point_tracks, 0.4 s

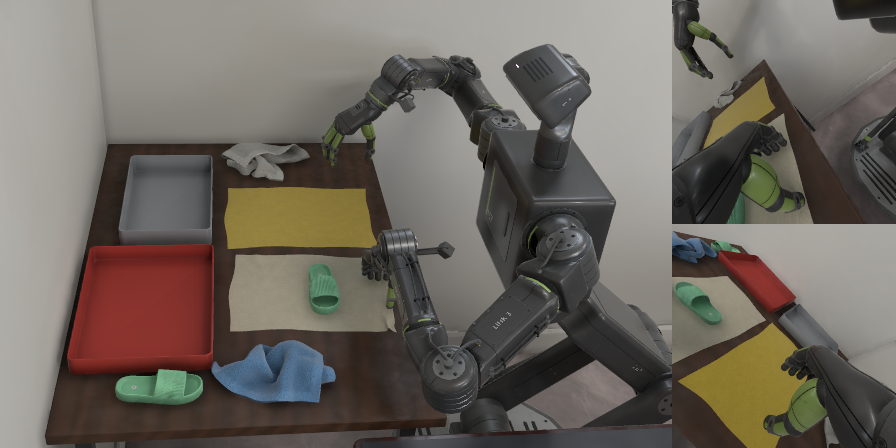R 33 -150 1971, -6 82 56, -94 13 -30, 69, tips 15 5 124, 21 89 126, 4 89 125, -13 89 121, -27 92 108. L 106 135 1806, -6 80 60, 11 60 -79, 71, tips 15 -4 125, 21 -90 126, 4 -89 125, -13 -90 122, -27 -88 110. Base. Camera 1935, 6 -83 -56
0: (353.7, 110.2, 1.904)
1: (367.8, 155.2, 1.985)
2: (331.2, 159.5, 1.958)
3: (0.015, 0.005, 0.124)
4: (0.021, 0.089, 0.126)
5: (0.004, 0.089, 0.125)
6: (-0.013, 0.089, 0.121)
7: (-0.027, 0.092, 0.108)
10: (391.2, 242.5, 1.734)
11: (389.1, 302.0, 1.770)
12: (382.3, 273.4, 1.842)
13: (0.015, -0.004, 0.125)
14: (0.021, -0.090, 0.126)
15: (0.004, -0.089, 0.125)
16: (-0.013, -0.090, 0.122)
17: (-0.027, -0.088, 0.110)
base: (0.000, 0.000, 0.000)

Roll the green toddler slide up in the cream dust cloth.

0: (353.5, 110.3, 1.903)
1: (367.8, 155.2, 1.985)
2: (331.1, 159.5, 1.958)
4: (0.021, 0.088, 0.126)
6: (-0.012, 0.089, 0.121)
10: (390.7, 243.3, 1.738)
11: (389.2, 303.0, 1.771)
12: (382.4, 275.7, 1.843)
13: (0.016, -0.005, 0.125)
17: (-0.028, -0.091, 0.108)
